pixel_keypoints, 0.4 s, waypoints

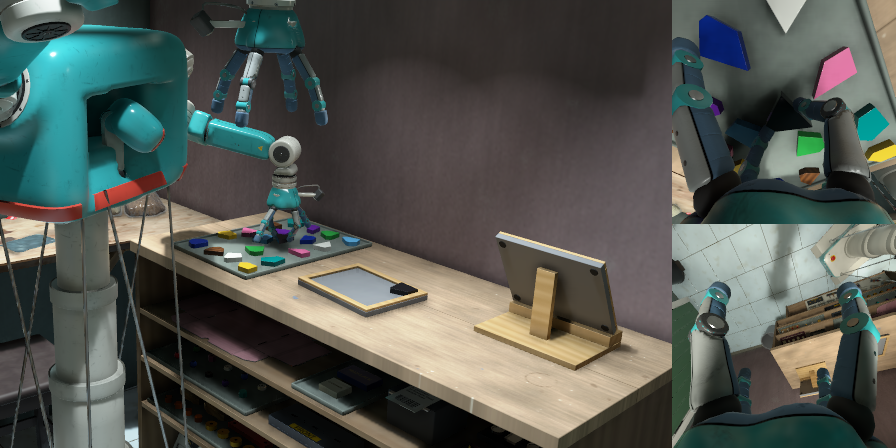R -86 -144 1084, -5 96 28, 36 -25 90, 126, tips 0 -73 123, 72 0 123, 0 72 123, -72 0 123. L -132 28 2133, -4 96 28, 77 21 -61, 33, tips 0 22 123, 92 0 112, 0 -25 123, -92 0 111. Base. Camera 676, 5 -96 -28

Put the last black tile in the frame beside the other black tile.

R435185500 L471445464475520465464515462t500493498i495500505m500509496r505500505 B500500500
